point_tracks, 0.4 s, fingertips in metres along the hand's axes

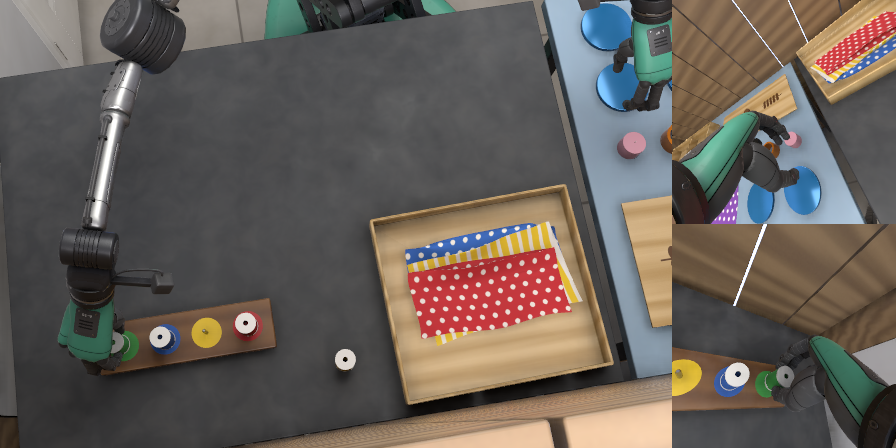R -336 181 1247, 0 24 97, -24 94 -23, 23, tips 15 26 124, 24 65 126, 6 65 125, -10 43 56, -22 41 51. L 459 -221 1297, -1 23 97, -30 -93 22, 46, tips 15 -16 124, 24 -77 125, 6 -77 125, -10 -40 66, -21 -39 59. Base. Camera 1327, 1 -24 -97
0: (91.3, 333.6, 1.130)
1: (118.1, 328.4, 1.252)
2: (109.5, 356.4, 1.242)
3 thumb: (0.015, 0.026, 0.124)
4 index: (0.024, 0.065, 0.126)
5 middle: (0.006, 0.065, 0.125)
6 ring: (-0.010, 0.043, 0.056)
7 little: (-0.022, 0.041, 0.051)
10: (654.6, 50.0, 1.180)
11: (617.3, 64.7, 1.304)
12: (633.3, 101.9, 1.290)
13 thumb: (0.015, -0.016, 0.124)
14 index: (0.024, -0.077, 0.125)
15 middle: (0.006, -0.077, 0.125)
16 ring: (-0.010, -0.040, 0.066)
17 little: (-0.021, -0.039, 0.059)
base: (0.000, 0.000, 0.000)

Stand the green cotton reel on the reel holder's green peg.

0: (93.2, 333.9, 1.135)
1: (118.1, 333.5, 1.255)
2: (112.6, 351.8, 1.248)
3 thumb: (0.017, 0.047, 0.118)
4 index: (0.022, 0.052, 0.122)
5 middle: (0.005, 0.056, 0.122)
7 little: (-0.021, 0.041, 0.051)
10: (654.7, 50.0, 1.180)
11: (617.4, 64.6, 1.304)
12: (633.4, 101.9, 1.290)
